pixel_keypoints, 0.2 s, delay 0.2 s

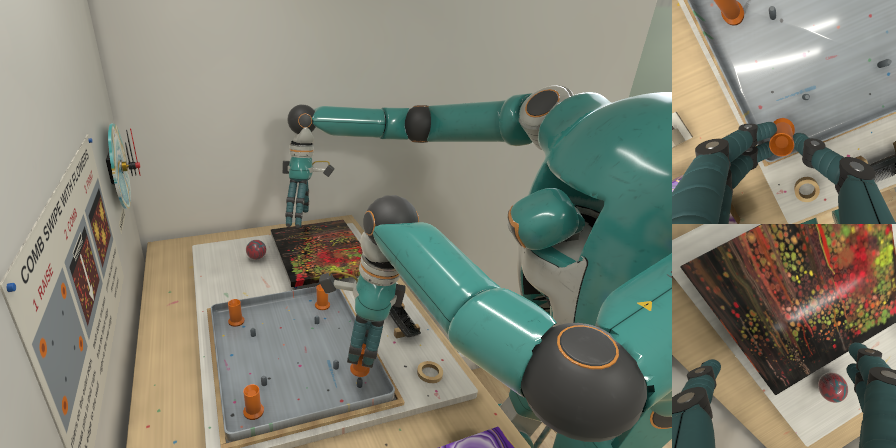R -92 -26 1170, -5 96 27, -13 26 -96, 126, tips 0 -75 145, 12 74 147, -12 74 146. L 41 199 732, -14 86 48, 15 -46 87, 15, tips 0 16 146, 12 -16 146, -12 -16 147. Base. Camera 613, 1 -89 -46

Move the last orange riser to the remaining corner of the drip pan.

R464414500t500500500i500500500m500500500 L537612513525693503524706520t500493497i500505498m500507498 B500500500
